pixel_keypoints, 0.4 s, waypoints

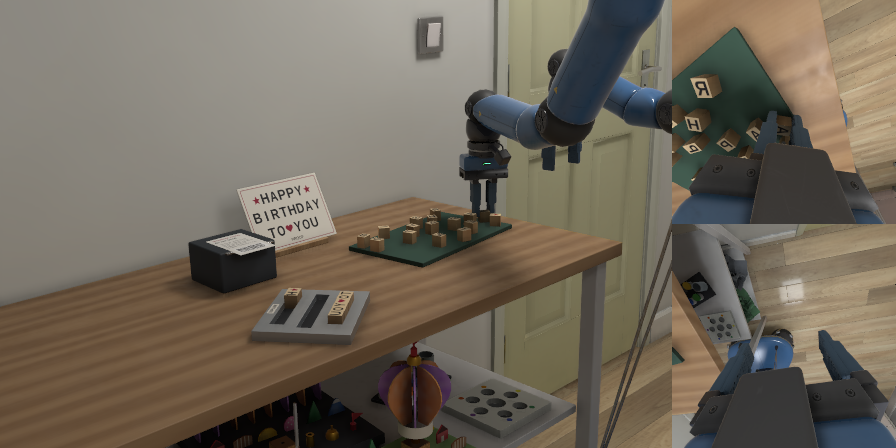R 533 -148 1943, 4 96 27, 75 -21 63, 94. L 321 -31 1794, 4 96 27, 99 -7 9, 21. Base. Camera 505, -4 -96 -27

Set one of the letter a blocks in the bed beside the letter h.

L645378495649458494641459495 B500500500
